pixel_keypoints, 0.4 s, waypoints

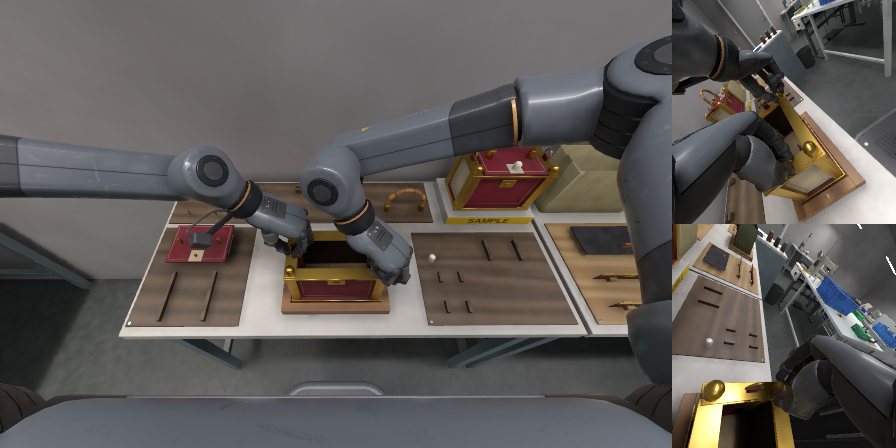R 89 82 524, 0 57 82, 83 45 -32, 12, tips 17 33 123, 25 62 124, 6 62 124, -13 40 63. L -87 52 547, 0 57 82, -100 0 0, 0, tips 17 -37 123, 24 -52 124, 6 -53 124, -14 -43 56. Base. Head 0 55. Camera 1405, 0 -57 -82

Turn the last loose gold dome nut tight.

R558511502545556502549569500t503521492i499489496m500491496r500500495 L446485511450538508460538508t508463480i498522488m500518490r500500500 E501500
